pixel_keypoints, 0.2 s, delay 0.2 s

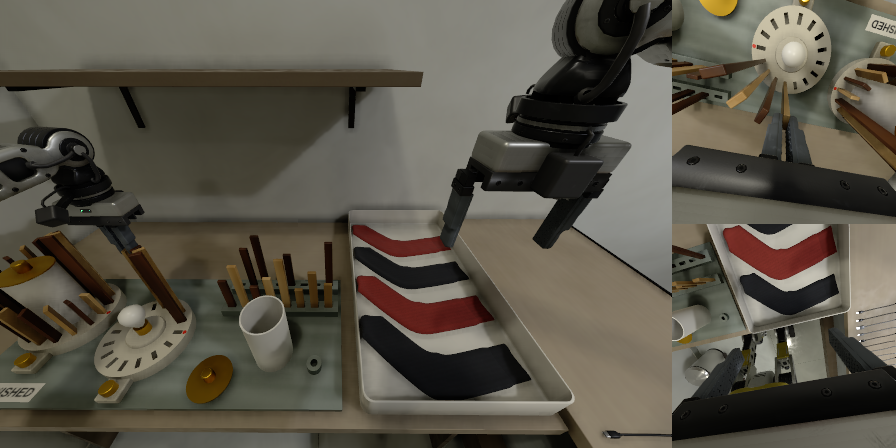R 203 15 282, 0 82 58, 100 1 -2, 110. L -441 50 476, 0 82 58, -100 -1 0, 7. Base. Camera 551, 0 -82 -58

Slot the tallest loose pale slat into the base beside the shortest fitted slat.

R711370501 L259462506285535505303535505 B500500500
